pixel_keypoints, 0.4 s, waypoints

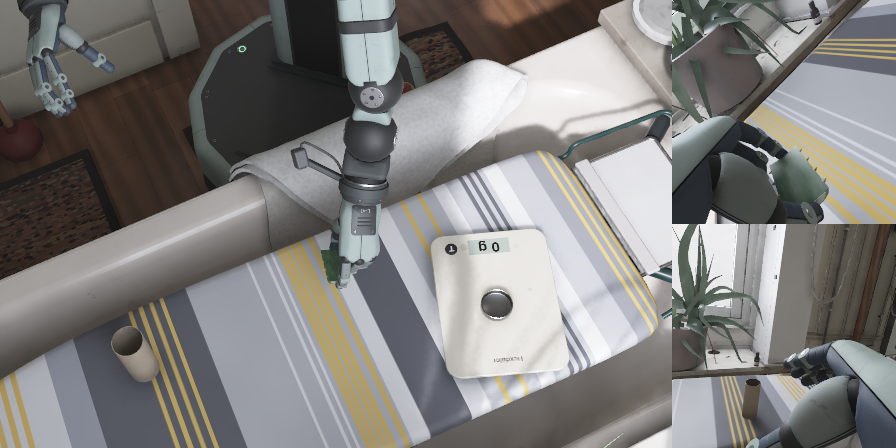R -331 -186 1279, 62 72 30, -36 61 -71, 81, tips 13 -10 103, 18 89 104, 3 90 105, -11 90 102. L 2 56 1332, -25 49 83, -14 -87 47, 30, tips 13 -11 104, 13 -68 105, 5 -38 52, -8 -36 47. Camera 1909, -5 -48 -88

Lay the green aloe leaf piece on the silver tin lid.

R189186500273264500232320500 L646509489610572481624600487t501491499i501508499m500500500r500500500
